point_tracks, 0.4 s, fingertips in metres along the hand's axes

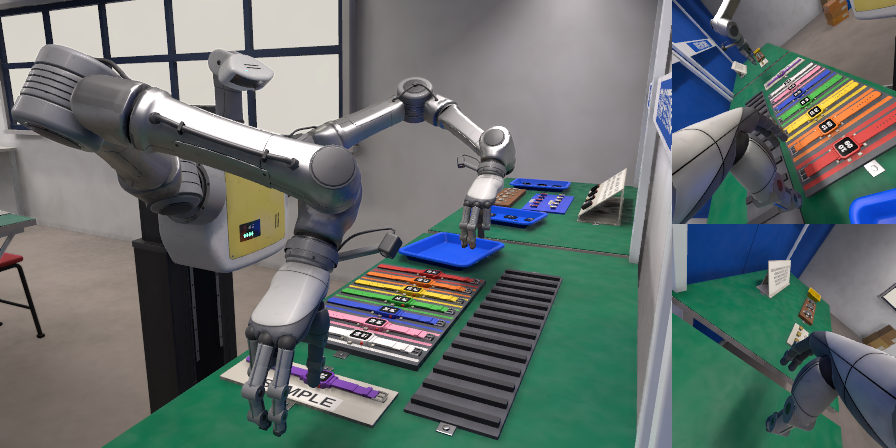R -45 196 597, 1 97 25, -48 22 -85, 77, tips 11 4 134, 26 98 136, 7 98 136, -11 43 71. L 325 31 1239, 1 97 24, 48 -22 85, 77, tips 11 -4 134, 26 -98 136, 7 -97 135, -11 -44 71. Base. Camera 444, -1 -97 -24
0: (292.3, 296.5, 0.568)
1: (317.0, 375.6, 0.639)
2: (269.9, 418.4, 0.556)
3 thumb: (0.011, 0.004, 0.134)
4 index: (0.026, 0.098, 0.136)
5 middle: (0.007, 0.098, 0.136)
6 ring: (-0.011, 0.043, 0.071)
10: (475.9, 185.7, 1.210)
11: (478.3, 231.4, 1.280)
12: (467.5, 241.2, 1.198)
13 thumb: (0.011, -0.004, 0.134)
14 index: (0.026, -0.098, 0.136)
15 middle: (0.007, -0.097, 0.135)
16 ring: (-0.011, -0.044, 0.071)
base: (0.000, 0.000, 0.000)

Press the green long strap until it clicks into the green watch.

done
